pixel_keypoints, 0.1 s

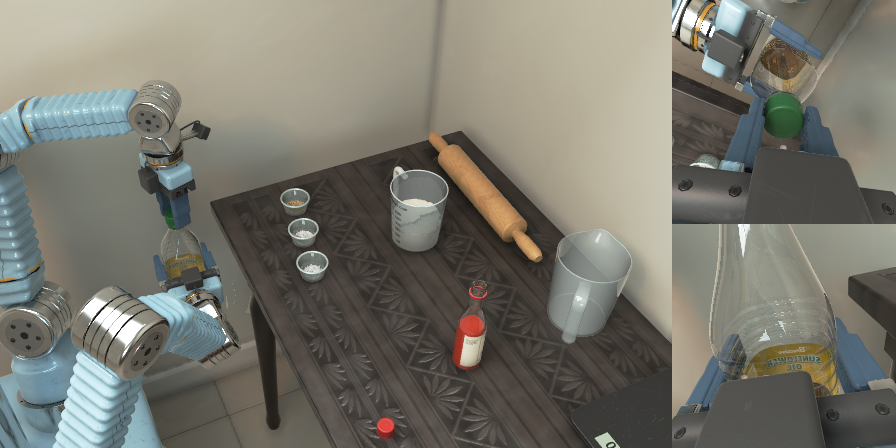R -296 65 1478, -39 -62 68, 92 -26 29, 78. L -287 -18 1381, 0 74 68, -66 -50 55, 36. Camera 1792, 0 -74 -67

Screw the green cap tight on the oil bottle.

R363612500321559500368537500 L329404499329470502349498496
